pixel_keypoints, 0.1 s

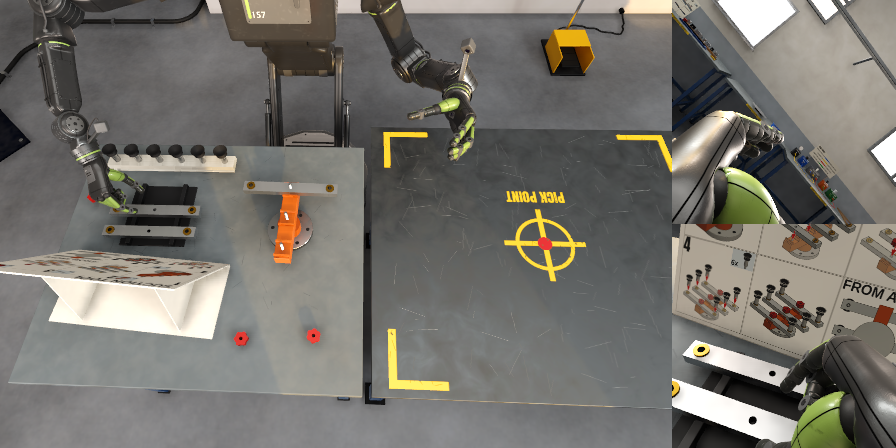R -529 -64 1037, 53 40 75, -4 89 -45, 30, tips 15 16 125, 15 77 125, 6 44 74, -10 40 66, -22 39 59. L 195 -190 789, -81 46 -35, -58 -62 53, 96, tips 15 12 123, 21 -106 124, 4 -106 125, -13 -107 122, -28 -104 102. Base. Camera 965, -3 -45 -89

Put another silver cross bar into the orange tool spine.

R269440527313462523309482527t500500500i500501500m500500500r500500500l500500500 L636326500 B500500500
